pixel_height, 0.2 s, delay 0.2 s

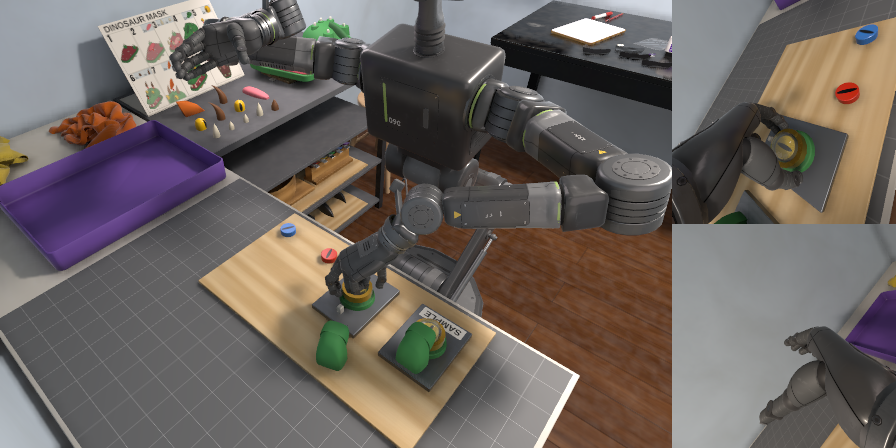R -221 299 760, -4 10 -99, -100 1 4, 96, tips 15 -12 123, 21 106 124, 4 106 125, -13 107 122, -28 104 102. L 30 680 579, 0 100 1, 99 0 13, 67, tips 15 -6 124, 24 -88 126, 6 -88 125, -10 -40 64, -22 -40 57. Base. Camera 733, -1 67 75, 100 2 0

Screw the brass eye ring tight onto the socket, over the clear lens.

R209058435500500500500 L357285053500412500501t500501500i500500500m500500500r500500502l500500502 B500500500
